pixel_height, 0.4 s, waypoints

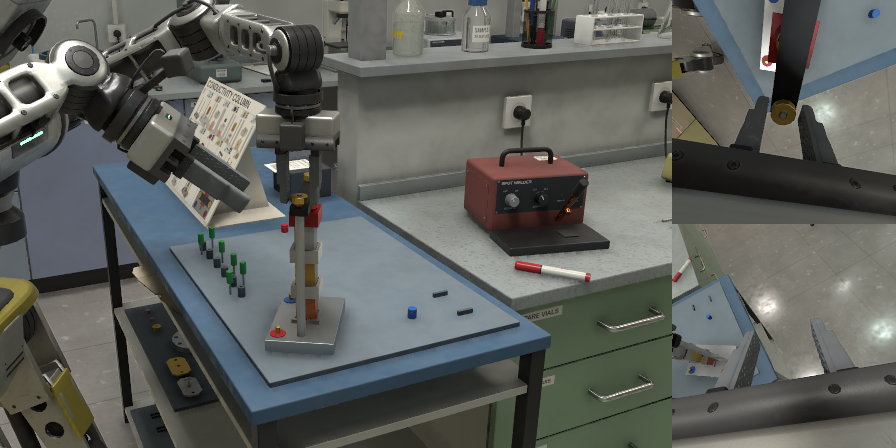R -110 263 826, 78 62 8, 11 0 -99, 55. L -52 347 1069, 0 100 0, 98 0 -19, 33. Base. Camera 607, 0 34 94, 100 0 0

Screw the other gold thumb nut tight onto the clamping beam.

R236190343 L299194259500500500485 B500500500
